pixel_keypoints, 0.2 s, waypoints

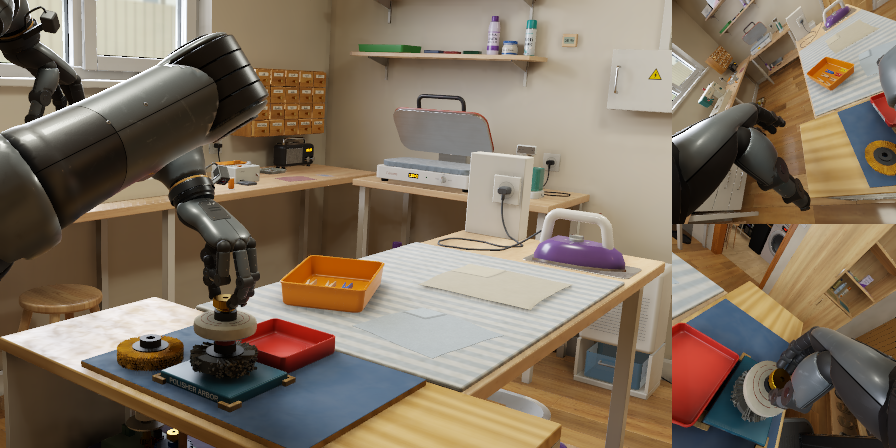R -153 98 1061, -5 98 19, 76 16 -64, 32, tips 17 19 124, 25 67 125, 6 68 126, -13 40 67. L -423 -144 1139, -4 98 19, -30 17 -94, 96, tips 17 13 122, 29 -106 123, 6 -107 125, -18 -107 121. Camera 1291, 4 -98 -19

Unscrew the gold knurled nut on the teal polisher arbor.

R394475500383596495399605504t500505499i500498499m500495498r500500500 L220237500
